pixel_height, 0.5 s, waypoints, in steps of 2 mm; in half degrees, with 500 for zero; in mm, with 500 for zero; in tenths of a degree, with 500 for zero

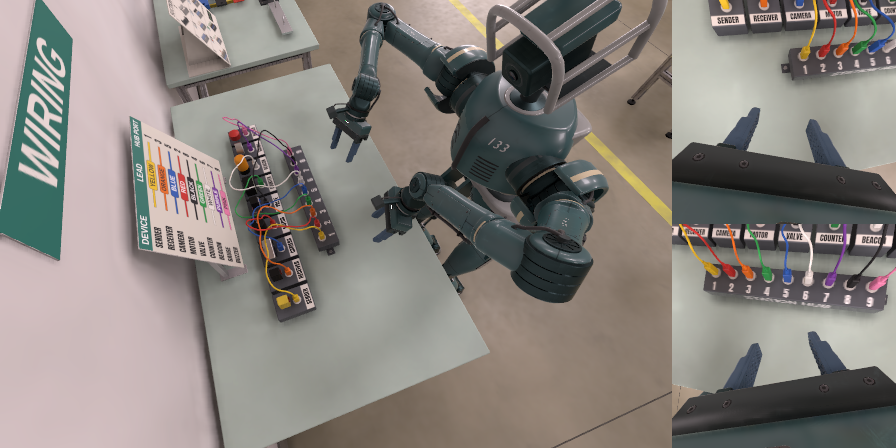R -18 791 681, -34 89 -30, -64 1 76, 65. L 77 787 410, -46 89 0, 1 0 100, 64. Base. Camera 1740, -4 88 47, 100 5 0

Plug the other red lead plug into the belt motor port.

done
